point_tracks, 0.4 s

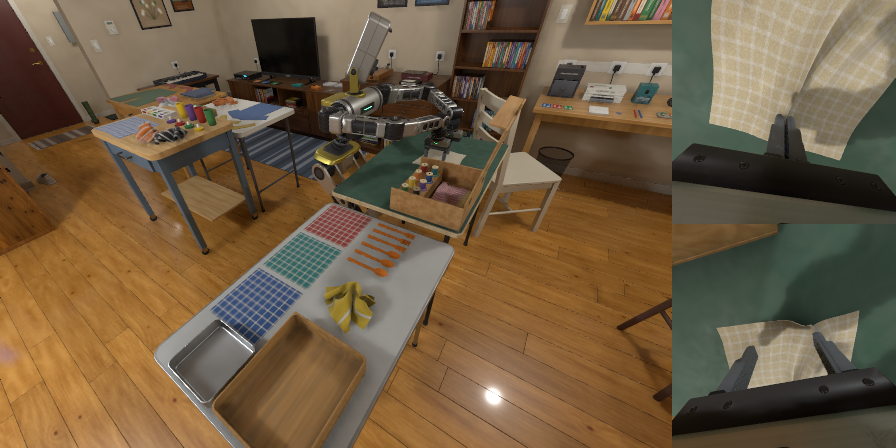R 503 -322 1438, 6 77 63, -81 -33 48, 78. L 613 -399 1546, 6 77 63, -84 -30 46, 2. Base. Camera 728, -7 -77 -63
0: (436.9, 137.7, 1.362)
1: (442.3, 162.4, 1.415)
2: (423.7, 158.1, 1.462)
10: (450.3, 129.3, 1.470)
11: (444.0, 150.3, 1.551)
12: (448.1, 151.1, 1.541)
base: (0.000, 0.000, 0.000)

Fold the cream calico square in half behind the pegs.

0: (435.4, 137.5, 1.369)
1: (437.8, 161.5, 1.427)
2: (425.2, 158.4, 1.461)
10: (450.3, 130.2, 1.474)
11: (443.8, 151.0, 1.555)
12: (448.2, 151.9, 1.545)
